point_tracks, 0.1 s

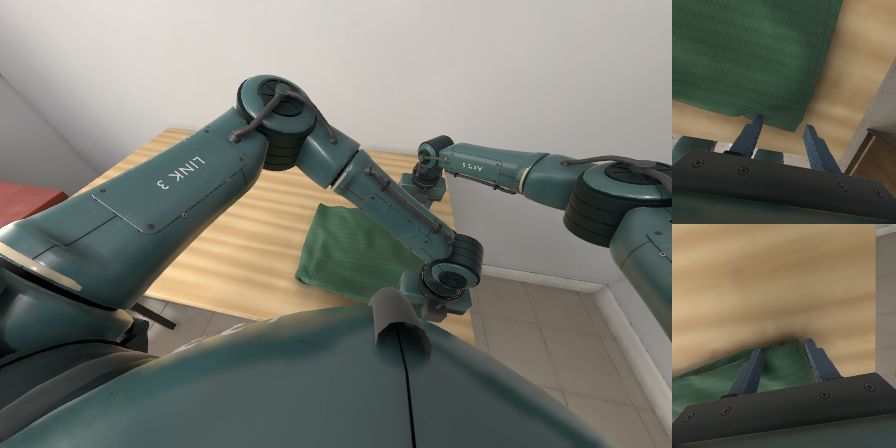R 229 -44 676, 2 57 82, 98 15 -13, 57. L 175 185 476, 3 64 77, 98 13 -14, 56. Base. Head 12 50. Camera 526, 0 -64 -77
0: (423.0, 179.7, 0.577)
1: (397.9, 206.7, 0.681)
2: (424.0, 210.3, 0.672)
10: (435.5, 286.3, 0.384)
11: (436.2, 313.5, 0.471)
12: (399.3, 306.7, 0.482)
base: (0.000, 0.000, 0.000)
head: (0.210, 0.872)

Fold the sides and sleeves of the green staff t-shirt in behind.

0: (421.5, 182.3, 0.584)
1: (396.9, 208.7, 0.688)
2: (422.7, 212.2, 0.678)
10: (433.5, 288.3, 0.390)
11: (434.6, 314.7, 0.477)
12: (398.2, 308.0, 0.488)
head: (0.208, 0.869)
